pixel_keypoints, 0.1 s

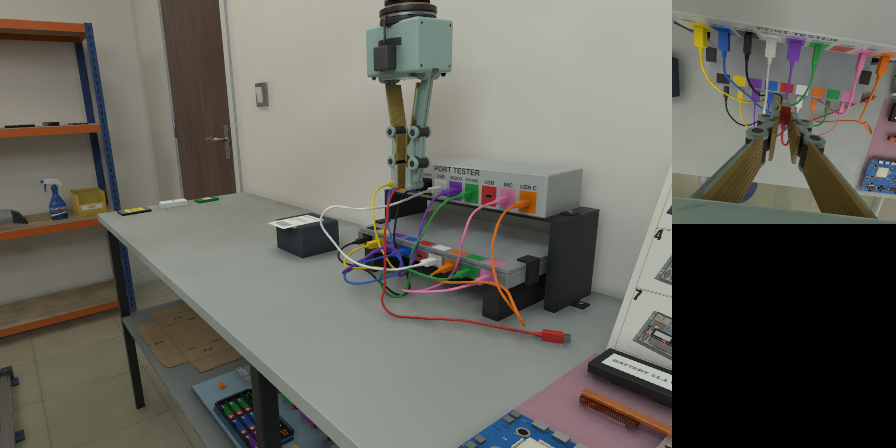R 124 -84 789, 4 97 25, 59 18 -79, 15. Camera 343, -4 -97 -25

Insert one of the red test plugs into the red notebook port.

R567328498563434491571436505
